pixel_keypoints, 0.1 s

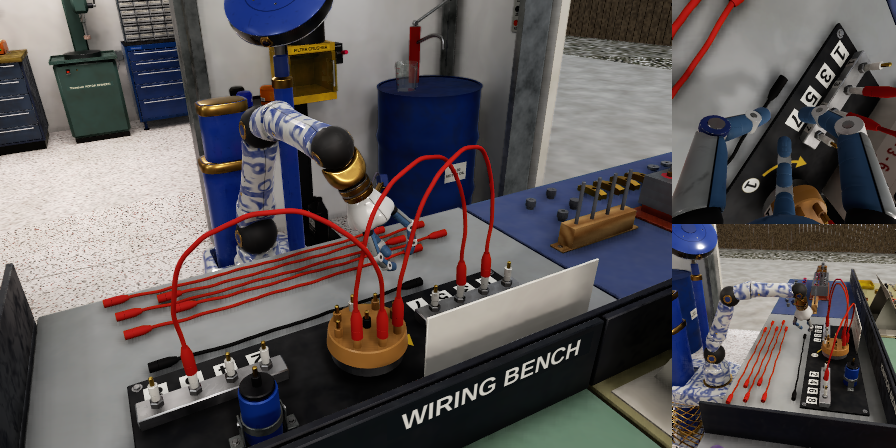R 114 59 977, 48 76 45, 51 17 -84, 38, tips 0 -26 146, 23 14 147, -23 14 146. Base. Camera 592, -4 -89 -45

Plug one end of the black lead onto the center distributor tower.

R530489502552546507566559512t500501500i500500500m500500500 B500500500
